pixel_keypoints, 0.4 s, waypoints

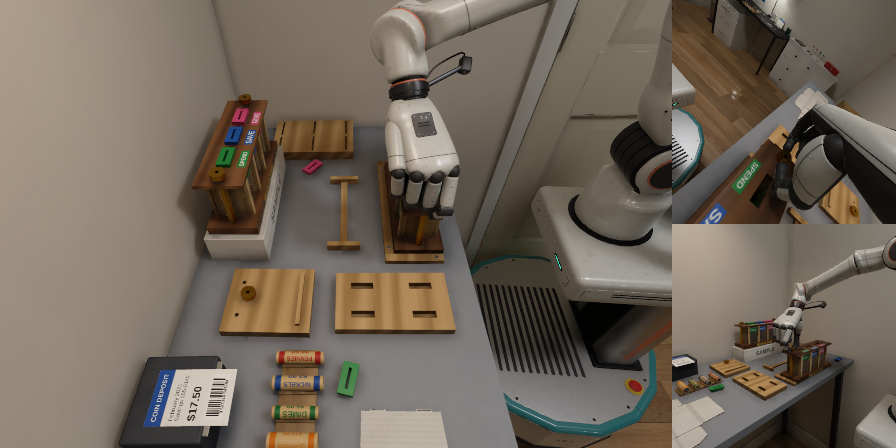R 164 -32 688, 4 70 71, 20 69 -69, 8, tips 25 45 154, 25 87 155, 9 61 97, -14 57 87, -30 57 78. Base. Camera 620, -3 -68 -73

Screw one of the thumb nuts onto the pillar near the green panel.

R598391501588466496585476506t501510497i501493498m501501493r500502494l500502495
